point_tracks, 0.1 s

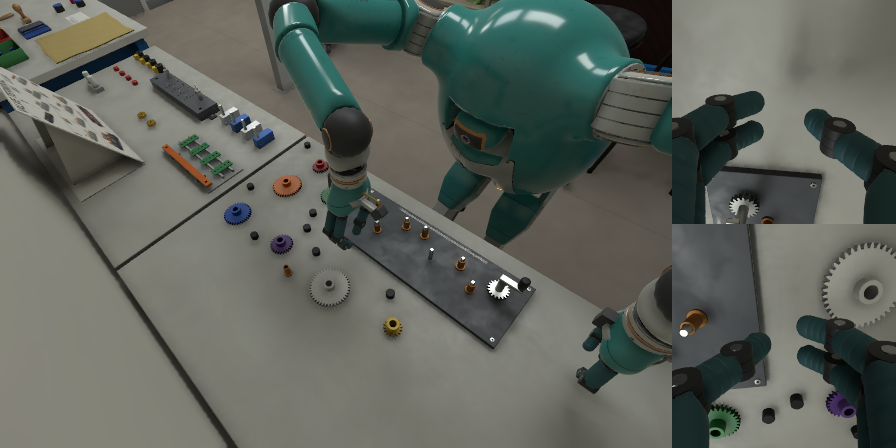R 28 20 685, 5 65 76, -70 56 -44, 17, tips 0 -18 146, 12 17 147, -12 17 146. L 379 203 514, 14 57 81, -69 64 -33, 27, tips 0 23 146, 12 -21 147, -12 -22 147. Base. Camera 639, -10 -60 -79
0: (348.1, 188.9, 0.594)
1: (355.8, 227.7, 0.693)
2: (342.9, 238.6, 0.677)
3: (0.000, -0.018, 0.146)
4: (0.012, 0.017, 0.147)
5: (-0.012, 0.017, 0.146)
10: (636.9, 335.5, 0.416)
11: (584.1, 372.9, 0.506)
12: (598.5, 348.1, 0.521)
13: (0.000, 0.023, 0.146)
14: (0.012, -0.021, 0.147)
15: (-0.012, -0.022, 0.147)
base: (0.000, 0.000, 0.000)

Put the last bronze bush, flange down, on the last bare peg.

0: (319.2, 197.2, 0.595)
1: (330.6, 235.3, 0.694)
2: (317.0, 246.2, 0.677)
10: (636.8, 335.7, 0.417)
11: (584.0, 373.1, 0.506)
12: (598.6, 348.1, 0.522)
14: (0.012, -0.022, 0.147)
15: (-0.012, -0.023, 0.147)
